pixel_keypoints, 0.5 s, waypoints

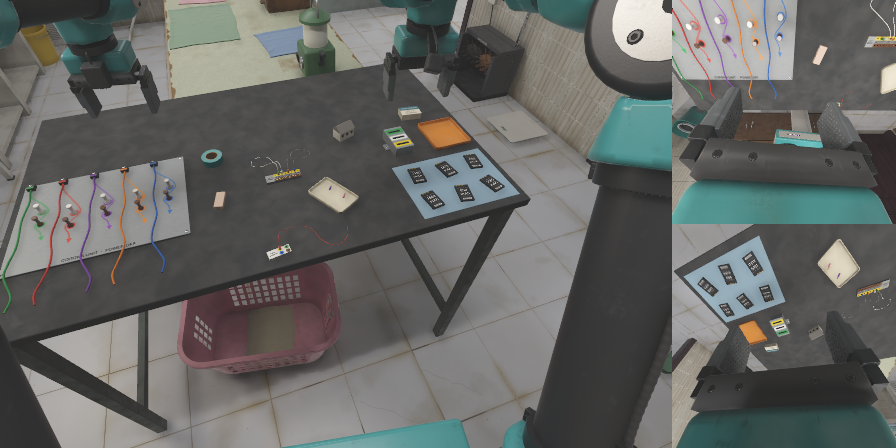R 149 -252 664, 0 64 77, -99 11 -9, 94. L -387 -218 655, 0 64 77, 99 -11 9, 94. Camera 637, 0 -64 -77

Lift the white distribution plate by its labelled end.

R585200505599306495543306501 L270240502332338495274340508
